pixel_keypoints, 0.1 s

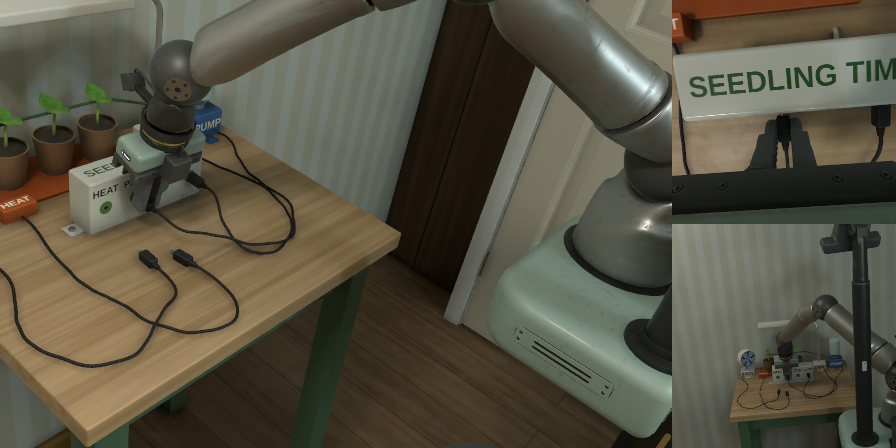R -268 -35 973, -37 66 65, 63 -34 70, 13. Camera 1390, 18 -81 -56

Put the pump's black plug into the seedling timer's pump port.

R325364505302461509312455500
